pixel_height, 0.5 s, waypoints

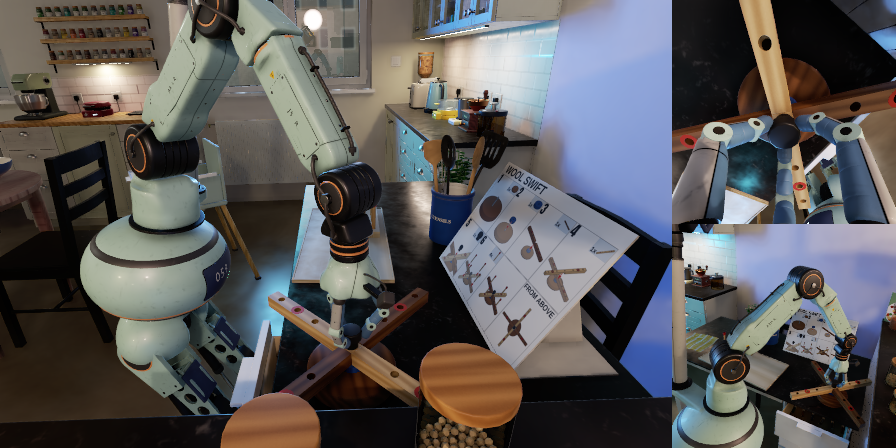R 14 428 519, 1 100 0, -100 1 -4, 30, tips 0 -22 145, 20 11 145, -20 12 145. Base. Camera 527, -1 40 92, 100 3 0

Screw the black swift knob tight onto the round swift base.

R351334093501542500486t500529482i464481473m533475474 B500500500
